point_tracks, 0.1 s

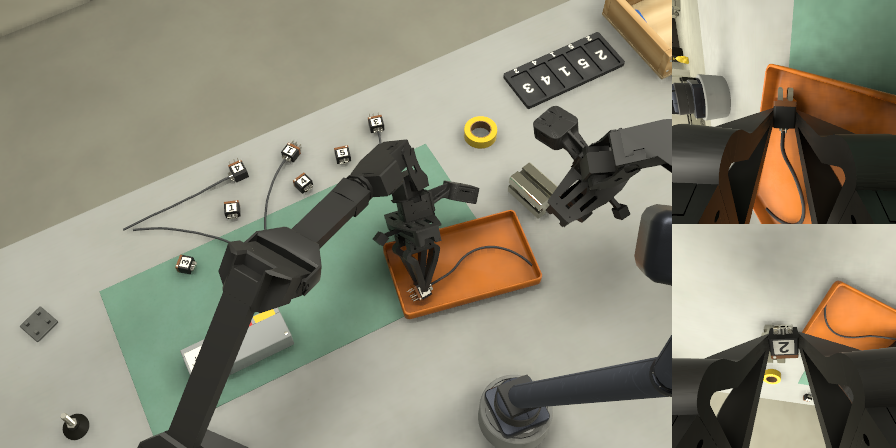R 350 -30 1257, -2 29 96, -75 62 -21, 24. L 134 89 1328, 23 95 23, -25 -17 95, 17. Camera 1227, -9 -50 -86
0: (602.0, 173.7, 1.142)
1: (586.5, 192.8, 1.262)
2: (565.2, 211.6, 1.253)
10: (405.7, 207.0, 1.301)
11: (418.2, 278.4, 1.346)
12: (426.7, 284.0, 1.311)

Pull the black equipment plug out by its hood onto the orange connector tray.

0: (601.8, 173.7, 1.142)
1: (583.9, 195.0, 1.261)
2: (567.5, 209.5, 1.254)
10: (405.7, 207.3, 1.301)
11: (416.4, 277.7, 1.354)
12: (428.3, 285.5, 1.304)
